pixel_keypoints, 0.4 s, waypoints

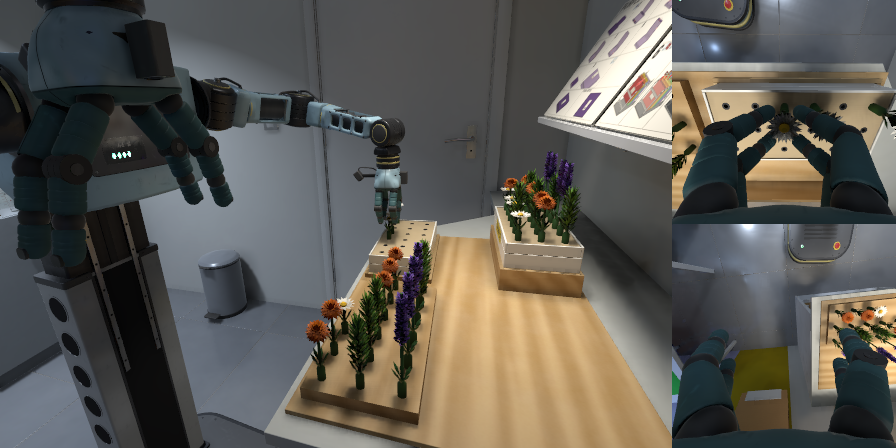R -148 -10 269, 6 95 31, 42 -31 85, 112, tips 19 -66 131, 19 66 131, -19 66 131, -19 -66 131. L 142 -18 932, 7 95 31, 33 -32 89, 17, tips 19 17 130, 19 -17 130, -19 -16 131, -19 17 130. Base. Camera 413, -6 -95 -32

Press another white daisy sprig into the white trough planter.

R266222499t500500500i500500500r500500500 L551425502552489495550493509t499495498i500508497m500508497r500491497 B500500500
